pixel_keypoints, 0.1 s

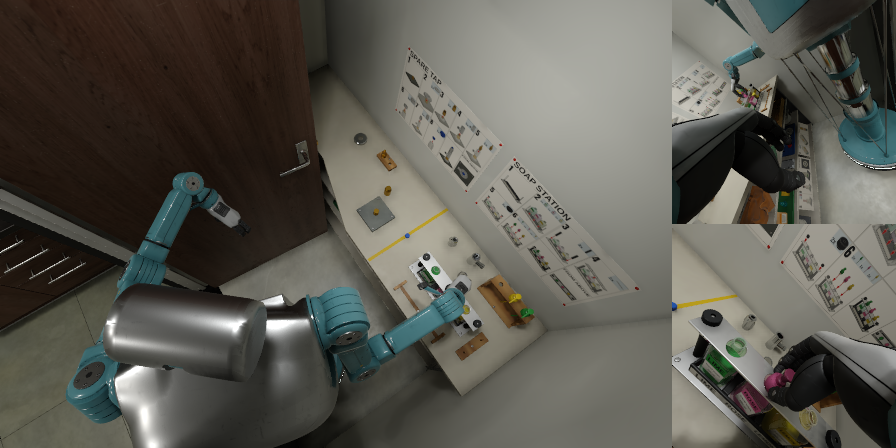R 383 216 1170, 4 33 94, 78 -60 17, 18, tips 15 30 124, 24 64 126, 6 63 125. L -330 12 1172, 5 36 93, -88 -43 21, 45, tips 16 -17 125, 24 -76 126, 6 -77 126. Base. Camera 2169, -2 -34 -94

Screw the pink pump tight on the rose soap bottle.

R624586501611597504617594498t502517495i499491497m500492497 L388483500393499499407509501t500500500i500500500m500500500 B500500500
